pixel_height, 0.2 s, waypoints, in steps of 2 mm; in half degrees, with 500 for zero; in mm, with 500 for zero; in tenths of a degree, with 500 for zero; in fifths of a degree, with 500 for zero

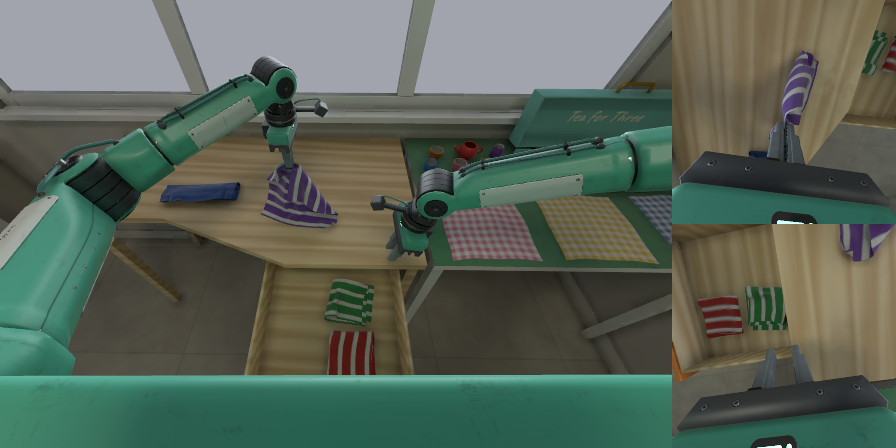R 137 562 351, -23 97 1, 0 -1 100, 23. L -123 456 562, 0 100 3, -9 3 -100, 3. Base. Head 0 52. Camera 1393, 0 79 61, 100 0 0

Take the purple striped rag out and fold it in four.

R391250415 L286158479498500500499
